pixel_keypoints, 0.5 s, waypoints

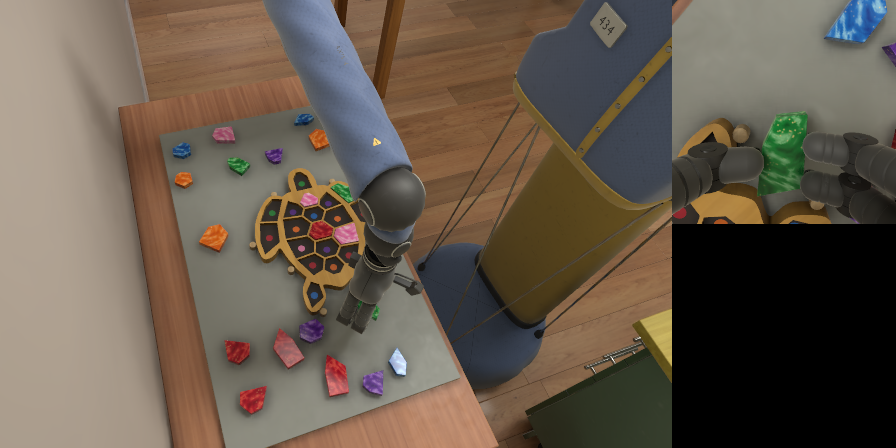R 56 160 966, -9 56 82, -48 70 -53, 26, tips 0 -26 158, 15 22 160, -15 23 160. Camera 1813, 8 -53 -84

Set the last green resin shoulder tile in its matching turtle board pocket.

R492506545486544536490563545t500503499i500497499m500498499
